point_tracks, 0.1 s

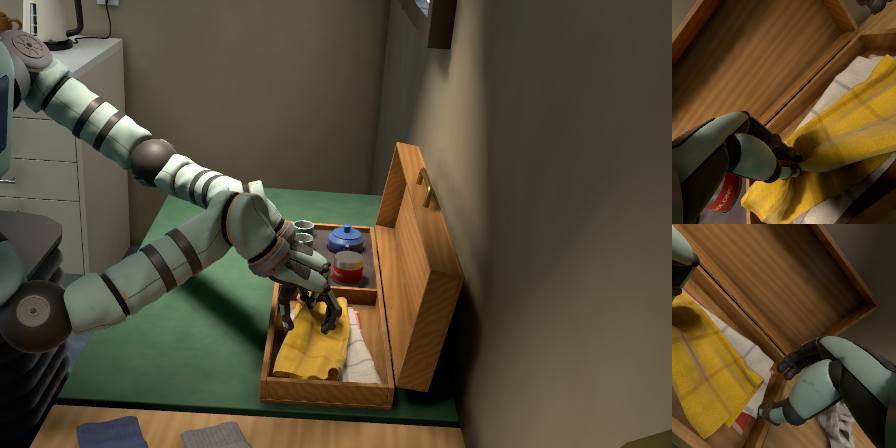R -43 150 1128, -1 92 40, 100 1 1, 40, tips 13 13 105, 18 66 105, 4 66 105. L -41 134 1298, 3 93 37, -100 4 -2, 0, tips 12 -31 106, 21 -38 104, 4 -41 106. Base. Camera 1483, 8 -91 -40
0: (306.1, 250.9, 1.080)
1: (286.6, 322.6, 1.127)
2: (326.4, 322.8, 1.128)
3: (0.013, 0.013, 0.105)
4: (0.018, 0.066, 0.105)
5: (0.004, 0.066, 0.105)
10: (308.4, 236.3, 1.254)
11: (305.8, 300.4, 1.298)
12: (317.3, 299.9, 1.298)
13: (0.012, -0.031, 0.106)
14: (0.021, -0.038, 0.104)
15: (0.004, -0.041, 0.106)
base: (0.000, 0.000, 0.000)

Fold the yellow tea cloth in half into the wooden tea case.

0: (306.1, 250.9, 1.080)
1: (286.7, 322.6, 1.127)
2: (326.4, 322.9, 1.128)
5: (0.003, 0.065, 0.106)
10: (309.7, 237.2, 1.253)
11: (307.1, 301.3, 1.297)
12: (318.6, 300.5, 1.298)
13: (0.014, -0.051, 0.099)
14: (0.016, -0.030, 0.100)
15: (0.004, -0.035, 0.103)
